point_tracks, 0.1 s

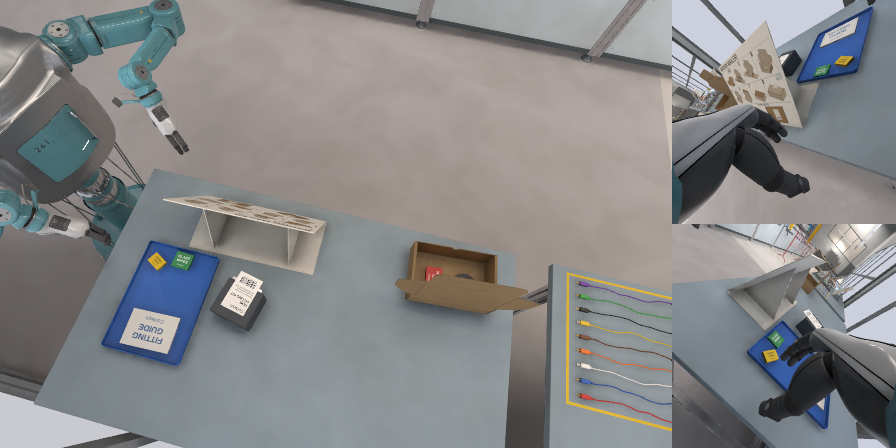R -702 39 1095, -3 39 92, 99 15 -3, 70, tips 15 5 124, 21 90 126, 4 90 125. L -521 -265 1231, -2 39 92, -66 -70 28, 70, tips 15 -4 125, 21 -89 125, 4 -89 125. Base. Camera 2056, 3 -39 -92
0: (65.2, 219.7, 0.985)
1: (75.9, 234.1, 1.097)
2: (106.2, 238.8, 1.094)
3: (0.015, 0.005, 0.124)
4: (0.021, 0.090, 0.126)
5: (0.004, 0.090, 0.125)
10: (159.1, 116.9, 1.121)
11: (166.7, 132.3, 1.244)
12: (181.6, 150.0, 1.218)
13: (0.015, -0.004, 0.125)
14: (0.021, -0.089, 0.125)
15: (0.004, -0.089, 0.125)
base: (0.000, 0.000, 0.000)

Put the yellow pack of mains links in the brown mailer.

0: (65.4, 219.5, 0.986)
1: (76.1, 234.0, 1.097)
2: (106.2, 238.6, 1.095)
3: (0.015, 0.004, 0.124)
4: (0.021, 0.089, 0.126)
10: (159.3, 116.9, 1.121)
11: (166.8, 132.2, 1.244)
12: (181.7, 149.9, 1.219)
13: (0.014, -0.004, 0.125)
base: (0.011, -0.047, 0.067)
